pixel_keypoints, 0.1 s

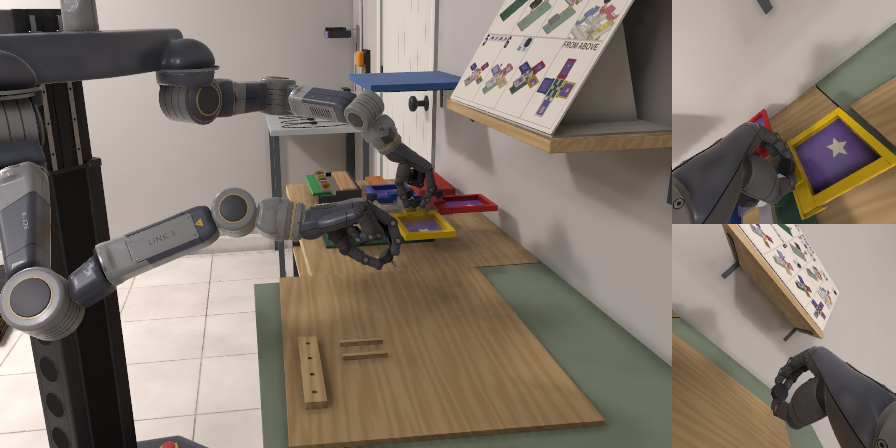R 75 46 1012, 71 70 13, 71 -70 -11, 18, tips 15 28 124, 24 62 125, 7 62 125, -10 43 56, -22 42 51. L 177 -50 1481, 1 95 30, -99 6 -15, 19, tips 16 -30 124, 24 -64 125, 6 -64 125, -10 -40 60, -21 -40 55. Base. Camera 517, -2 -95 -31

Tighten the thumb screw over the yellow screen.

R493462500542551499553535501t500511497i498494498m500495498r499500500l500500500 L578387500571465504582466497t500489497i499507498m500504498r500500498l500500498 B500500500
